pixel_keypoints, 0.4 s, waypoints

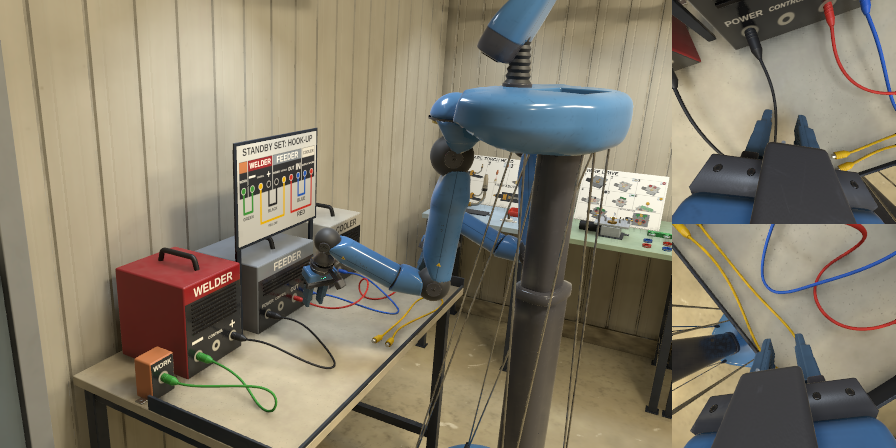R 310 168 2069, -36 93 6, -53 -26 81, 31. L -69 229 1765, -20 81 55, 86 -12 50, 34. Base. Camera 1713, 3 -96 -29

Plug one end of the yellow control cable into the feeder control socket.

R598522500 L484566500 B490539531
